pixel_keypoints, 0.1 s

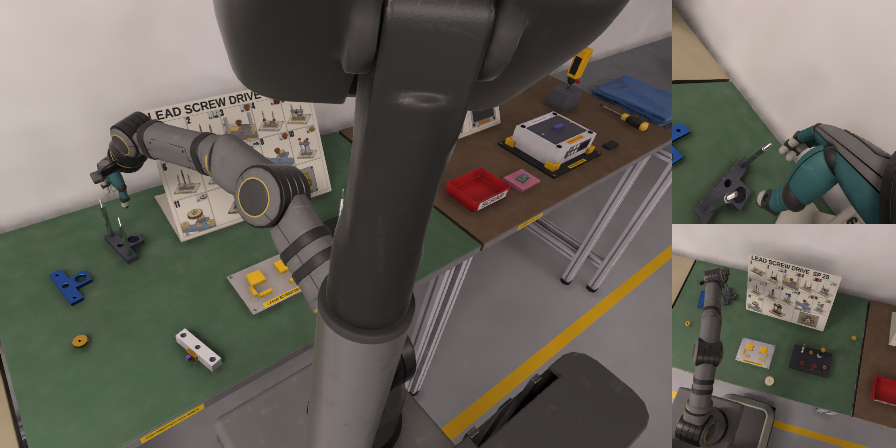R -456 -60 977, -12 77 63, -72 -50 47, 52, tips 13 7 104, 18 71 106, 4 71 105. Base. Camera 788, 9 -74 -66

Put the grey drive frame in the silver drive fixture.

R274388511293475509275449511t500500500i500500500m500500500
